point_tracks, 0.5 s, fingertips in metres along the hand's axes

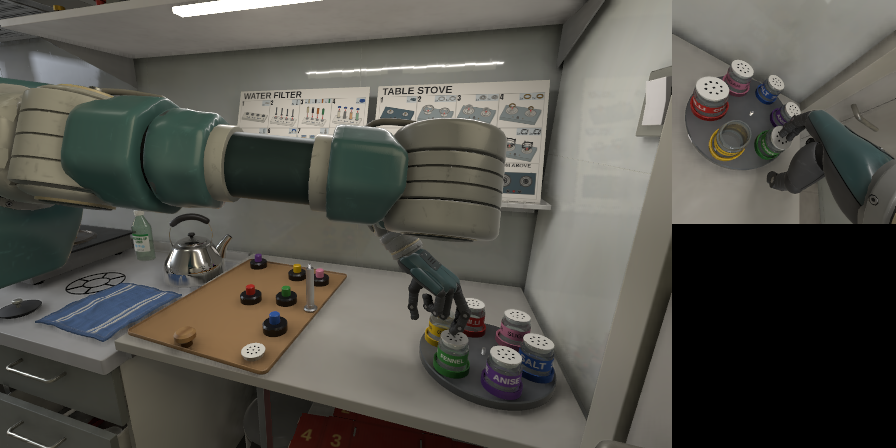R 185 179 619, -1 97 26, 84 15 -52, 58, tips 15 10 124, 24 83 126, 7 84 126, -10 40 66, -21 39 59. Base. Camera 1303, 0 -96 -27
0: (438.9, 258.4, 0.587)
1: (413.1, 312.1, 0.639)
2: (454.6, 324.4, 0.598)
3 thumb: (0.015, 0.010, 0.124)
4 index: (0.024, 0.083, 0.126)
5 middle: (0.007, 0.084, 0.126)
6 ring: (-0.010, 0.040, 0.066)
7 little: (-0.021, 0.039, 0.059)
base: (0.000, 0.000, 0.000)

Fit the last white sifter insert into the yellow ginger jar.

0: (417.1, 243.8, 0.582)
1: (391.1, 301.7, 0.623)
2: (434.0, 307.4, 0.604)
4 index: (0.023, 0.083, 0.125)
5 middle: (0.006, 0.084, 0.125)
7 little: (-0.022, 0.039, 0.059)
